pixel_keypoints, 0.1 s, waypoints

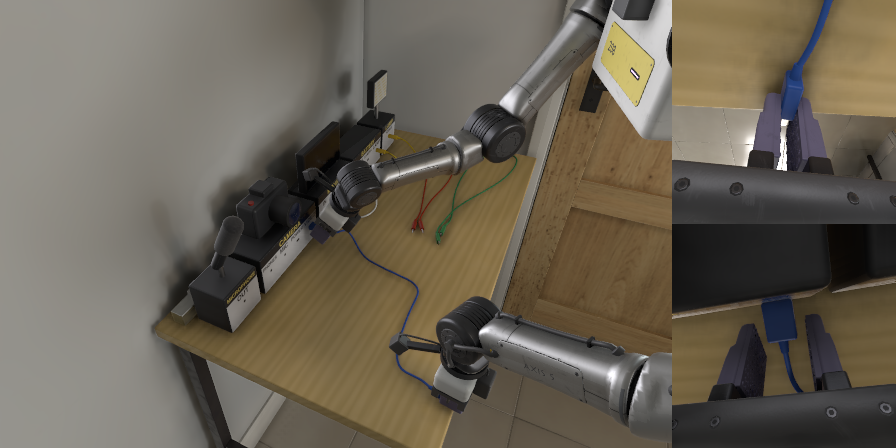R -28 14 1060, -43 54 72, 45 -56 70, 35. L 193 283 754, 2 78 62, 55 -53 64, 9. Base. Camera 1493, -2 -78 -62

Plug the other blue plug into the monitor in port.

R510461498481517499492497499 L628687496619748493615762500 B500500500
